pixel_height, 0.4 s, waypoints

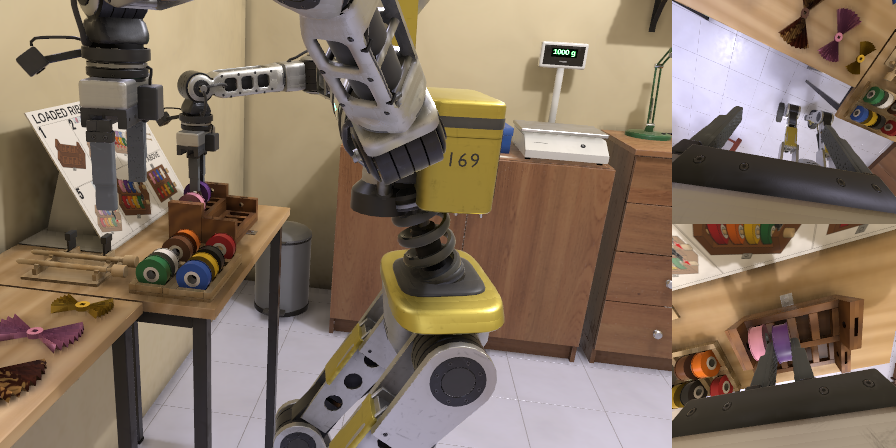R -282 350 1280, 0 100 0, 13 0 99, 20. L -232 189 671, 0 100 0, -4 0 100, 110. Base. Camera 458, 2 31 95, 100 -6 0

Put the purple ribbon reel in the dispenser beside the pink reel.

R197190090500500500480 L122183268 B500500500
